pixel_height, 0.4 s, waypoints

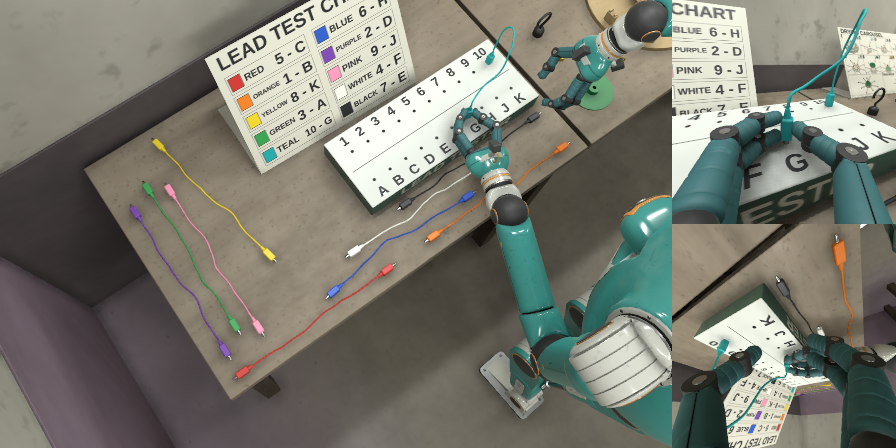R 435 1215 707, -49 87 -7, 13 0 -99, 49, tips 0 -33 145, 12 33 147, -12 33 146. L 280 1278 673, -28 6 96, 96 4 27, 8, tips 0 16 144, 12 -10 146, -12 -9 146. Base. Camera 1351, 0 95 32, 100 0 0

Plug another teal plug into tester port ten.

R547087137500500500501t500500500i500500500m500500500 L467117067499500500492t500487495i500512495m500510496 B500500500
